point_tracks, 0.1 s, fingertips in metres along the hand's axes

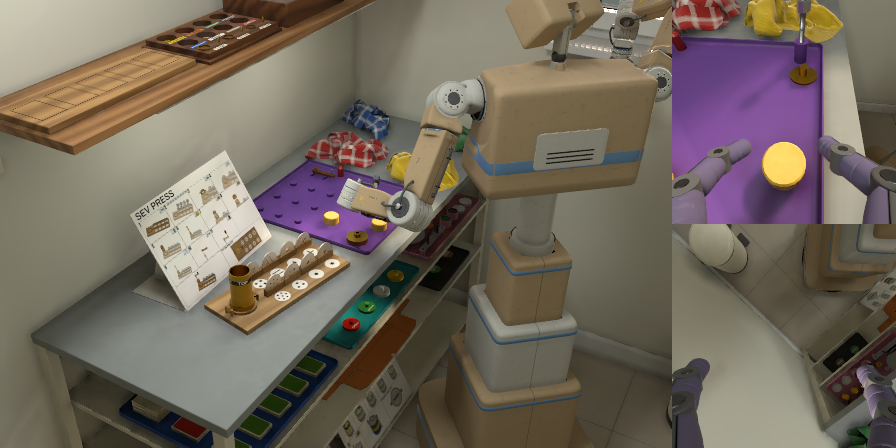R 877 -391 2422, 1 85 53, -98 11 -16, 126, tips 0 -74 146, 0 74 147. L 135 -39 2351, 28 13 95, 93 19 -30, 58, tips 0 37 146, 0 -37 147. Base. Camera 1285, 0 -85 -53
0: (618.2, 63.7, 2.358)
1: (632.1, 98.1, 2.434)
2: (589.7, 101.7, 2.410)
3 thumb: (0.000, -0.074, 0.146)
4 index: (0.000, 0.074, 0.147)
10: (369.3, 204.1, 2.237)
11: (390.6, 212.5, 2.340)
12: (366.7, 207.9, 2.363)
13 thumb: (0.000, 0.037, 0.146)
14 index: (0.000, -0.037, 0.147)
base: (0.000, 0.000, 0.000)

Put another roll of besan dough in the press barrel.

10: (369.3, 205.0, 2.239)
11: (390.6, 213.4, 2.341)
12: (366.6, 208.8, 2.365)
13 thumb: (0.000, 0.038, 0.146)
